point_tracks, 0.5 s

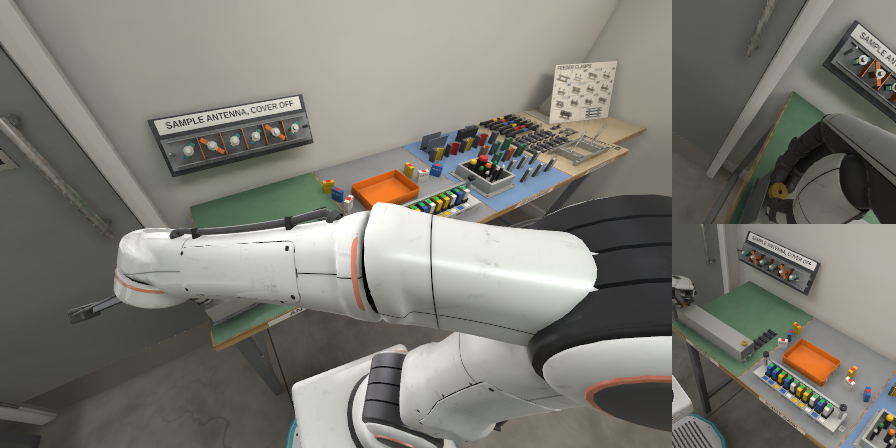R -298 150 564, -2 70 72, -45 -65 62, 17, tips 22 49 177, 34 86 178, 9 86 178, -14 61 80, -31 59 72. Base. Camera 611, 0 -71 -71
0: (182.1, 257.5, 0.478)
1: (205.1, 295.7, 0.553)
2: (203.1, 282.6, 0.575)
3: (0.022, 0.049, 0.177)
4: (0.034, 0.086, 0.178)
5: (0.009, 0.086, 0.178)
6: (-0.014, 0.061, 0.080)
7: (-0.031, 0.059, 0.072)
base: (0.000, 0.000, 0.000)

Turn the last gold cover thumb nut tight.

0: (179.8, 257.8, 0.477)
1: (200.7, 292.8, 0.557)
2: (206.2, 284.4, 0.571)
3: (0.022, 0.060, 0.174)
4: (0.033, 0.081, 0.176)
5: (0.009, 0.080, 0.176)
6: (-0.014, 0.062, 0.079)
7: (-0.030, 0.059, 0.072)
